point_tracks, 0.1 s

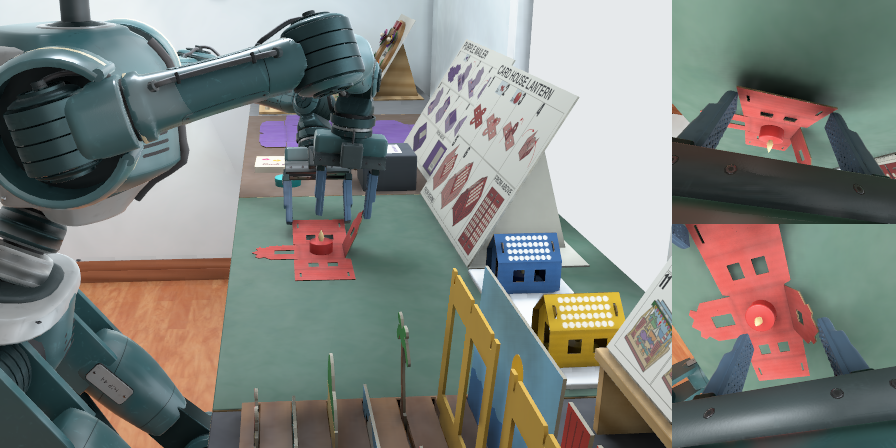R 12 -24 1337, -10 95 30, 99 7 9, 66. L -30 -13 1452, 4 97 -26, 100 -2 7, 89. Base. Camera 462, 0 -95 -31
0: (350.4, 133.8, 1.300)
1: (315.7, 205.7, 1.333)
2: (369.2, 209.7, 1.341)
10: (315.2, 149.9, 1.483)
11: (348.9, 214.7, 1.456)
12: (285.8, 216.0, 1.449)
base: (0.000, 0.000, 0.000)

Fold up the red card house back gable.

0: (326.0, 129.6, 1.296)
1: (295.9, 203.5, 1.329)
2: (349.8, 204.7, 1.336)
10: (314.9, 149.9, 1.484)
11: (348.2, 214.7, 1.457)
12: (286.4, 216.0, 1.449)
